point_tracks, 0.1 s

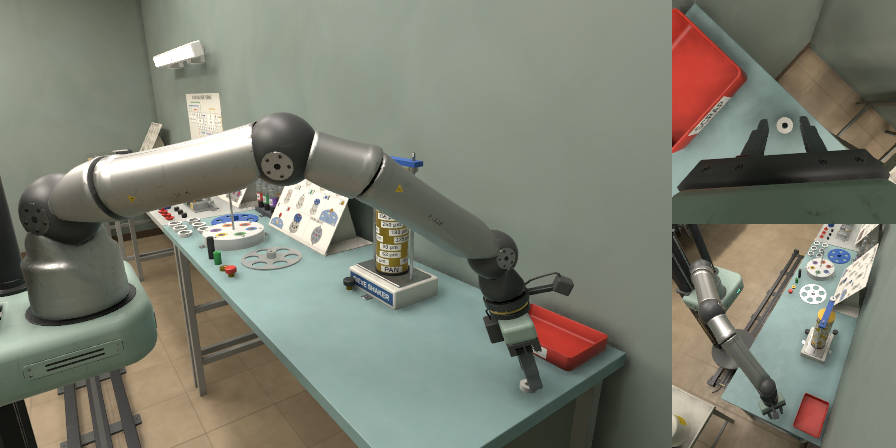R 327 249 746, 37 90 22, -15 29 -94, 44. Base. Camera 500, -3 -96 -29
0: (509.1, 309.3, 0.720)
1: (524.2, 359.4, 0.777)
2: (534.1, 382.7, 0.716)
base: (0.000, 0.000, 0.000)

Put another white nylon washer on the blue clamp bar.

0: (509.5, 316.6, 0.723)
1: (525.4, 367.5, 0.776)
2: (533.8, 387.8, 0.724)
